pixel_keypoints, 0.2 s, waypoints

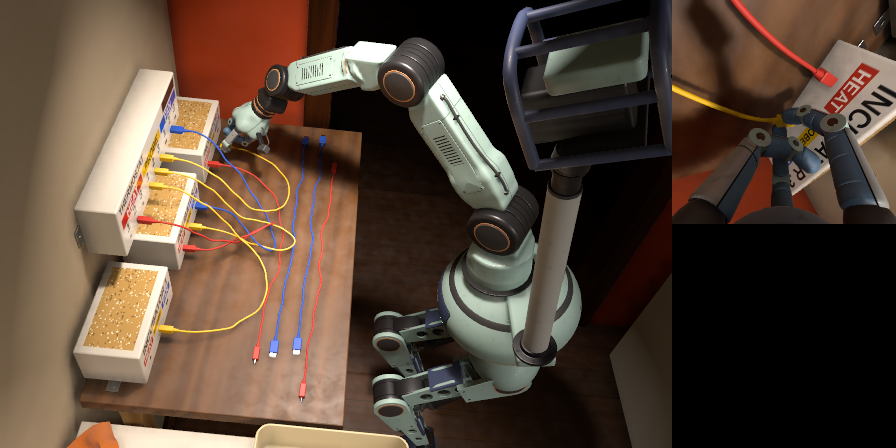R -270 -197 1614, -62 49 61, -78 -46 -42, 17, tips 0 28 102, 11 0 142, -11 0 142. Base. Camera 1129, 7 -66 -74

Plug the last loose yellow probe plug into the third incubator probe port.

R415341501397389502382375500t500500500i476499487m524499485 B501500500
